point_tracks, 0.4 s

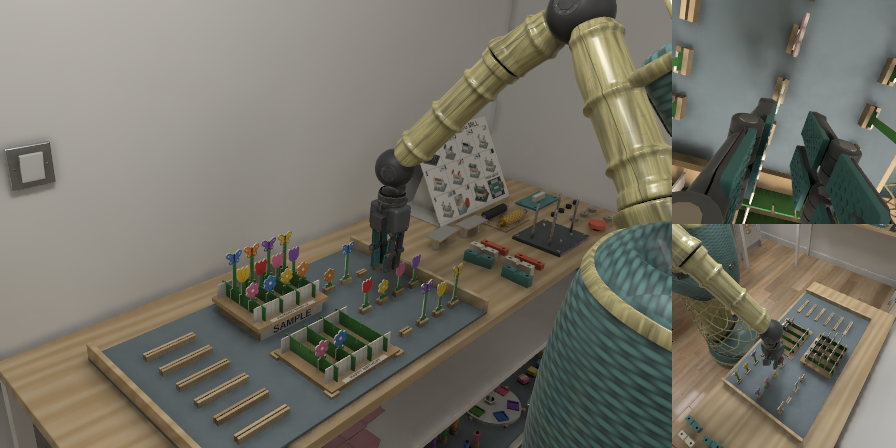R 117 86 1475, -5 91 42, 71 33 -62, 24. Base. Camera 833, 5 -91 -42
0: (389.0, 212.9, 1.424)
1: (377.4, 255.8, 1.488)
2: (391.6, 262.6, 1.461)
base: (0.000, 0.000, 0.000)

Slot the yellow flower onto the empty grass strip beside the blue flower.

0: (390.7, 222.7, 1.457)
1: (379.3, 264.0, 1.522)
2: (393.2, 270.9, 1.494)
